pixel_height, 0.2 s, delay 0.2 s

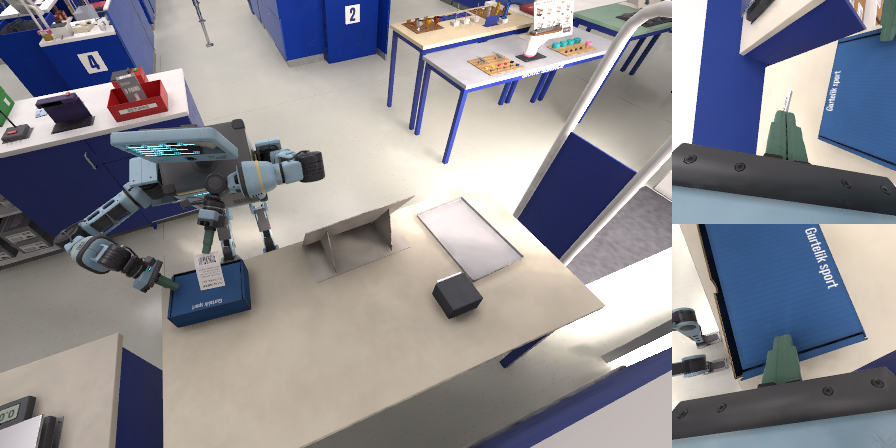R -629 962 545, 58 81 -6, 13 -17 -98, 0. L -445 774 565, -16 55 -82, -11 82 57, 0. Base. Camera 1065, -4 76 65, 100 5 0

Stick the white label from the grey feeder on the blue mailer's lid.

R175287093500500500500 L187259231500497500500 B500500500
